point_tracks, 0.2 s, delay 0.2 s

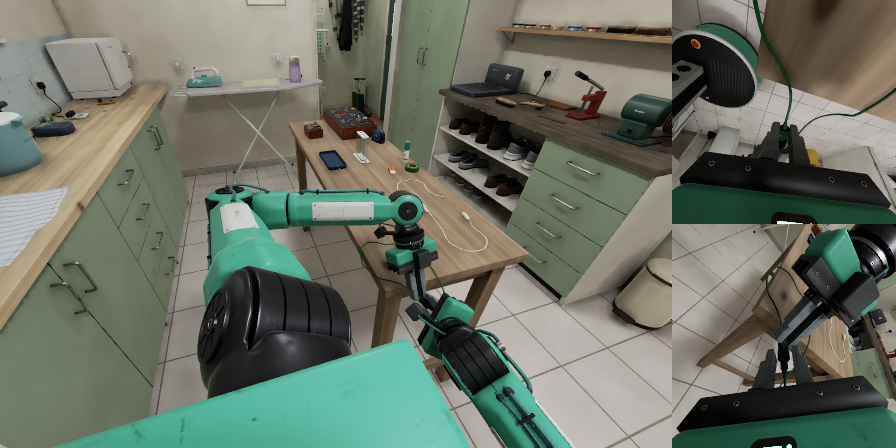R 205 182 640, -3 -14 99, 44 -89 -12, 23. L 193 162 673, 21 95 22, 89 -28 37, 13. Camera 566, 0 -80 -60
0: (448.9, 331.8, 0.522)
1: (421.7, 312.2, 0.643)
2: (430.9, 295.7, 0.638)
10: (409.0, 244.3, 0.647)
11: (422.4, 289.3, 0.679)
12: (411.4, 294.5, 0.667)

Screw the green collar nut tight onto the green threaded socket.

0: (442.7, 347.8, 0.530)
1: (424.9, 311.8, 0.647)
2: (426.5, 300.0, 0.635)
10: (409.0, 244.3, 0.647)
11: (420.3, 290.4, 0.677)
12: (413.6, 293.6, 0.670)
